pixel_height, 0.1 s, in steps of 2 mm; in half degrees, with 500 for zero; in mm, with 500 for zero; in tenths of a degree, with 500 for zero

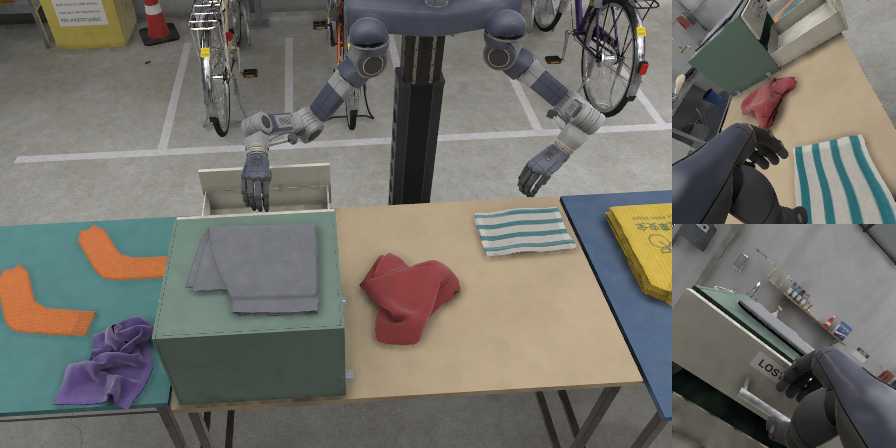R -220 1121 1192, 3 85 -53, 6 -53 -85, 30, tips 15 25 124, 21 70 125, 4 70 125, -12 70 122, -28 72 109. L 555 1179 1323, 0 100 1, 91 0 42, 60, tips 15 -10 125, 21 -84 126, 4 -84 125, -12 -86 122, -28 -87 109. Base. Camera 2181, -2 71 70, 100 2 0

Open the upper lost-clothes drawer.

R264206528500500500501t500500500i500501500m500501500r500500500l500500500 L533184501500500500501t500500500i500500500m500500500r500500500l500499500 B500500500
